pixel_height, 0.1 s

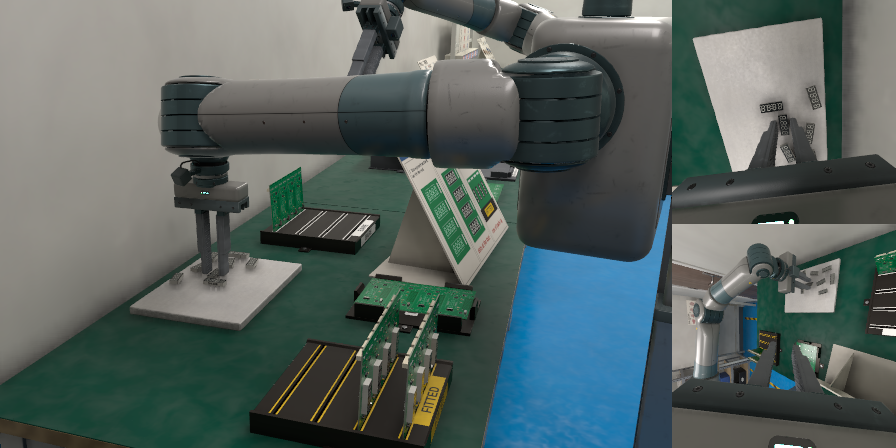R 41 149 1336, -31 71 -64, 31 71 63, 30. L -224 480 1228, 0 100 0, -96 1 29, 23. Base. Camera 516, 0 30 95, 100 -1 0

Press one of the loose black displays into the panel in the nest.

L214268034 B500500500
